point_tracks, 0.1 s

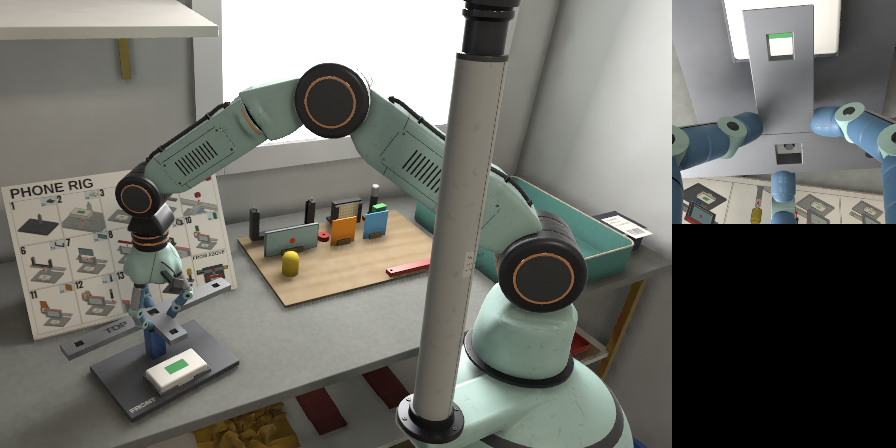R -325 162 1017, -9 87 49, -98 2 -20, 39, tips 0 -24 144, 25 13 145, -27 15 146. Base. Camera 772, 8 -87 -48
0: (151.1, 256.7, 0.958)
1: (172.8, 311.2, 1.023)
2: (138.9, 312.8, 1.011)
3: (0.000, -0.024, 0.144)
4: (0.025, 0.013, 0.145)
5: (-0.027, 0.015, 0.146)
base: (0.000, 0.000, 0.000)

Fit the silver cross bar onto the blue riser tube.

0: (151.5, 260.2, 0.962)
1: (168.9, 314.5, 1.025)
2: (143.5, 315.6, 1.016)
3: (-0.001, -0.009, 0.137)
4: (-0.007, 0.004, 0.128)
5: (0.008, 0.000, 0.126)
